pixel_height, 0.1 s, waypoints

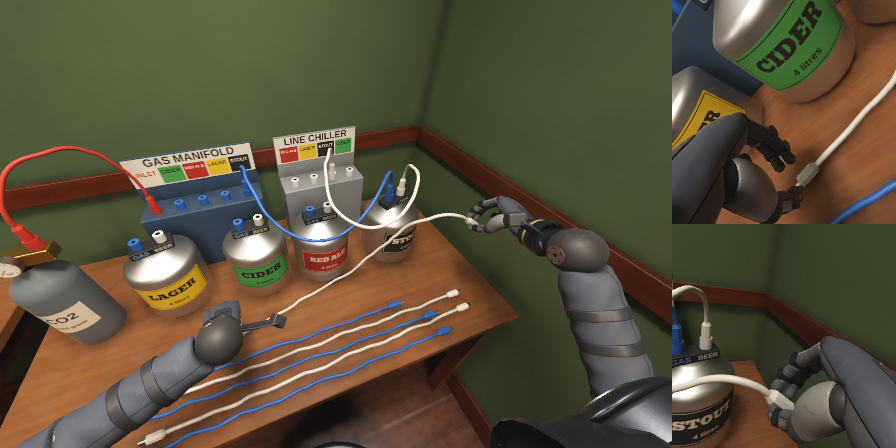R 334 410 454, -35 79 50, 32 -40 86, 13, tips 14 33 124, 23 61 125, 6 61 125, -10 43 56, -22 42 51. L -249 614 276, -16 99 -1, 37 5 -93, 23, tips 15 -28 124, 24 -66 125, 6 -65 125, -10 -40 66, -21 -38 59. Base. Camera 683, 0 68 74, 100 0 0

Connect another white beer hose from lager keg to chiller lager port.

R472220274500500500488t502514496i499494498m500493497r500500500l500500500 L237331035500483501501t500500500i500501500m500500500r500500500l500500500 B500500500
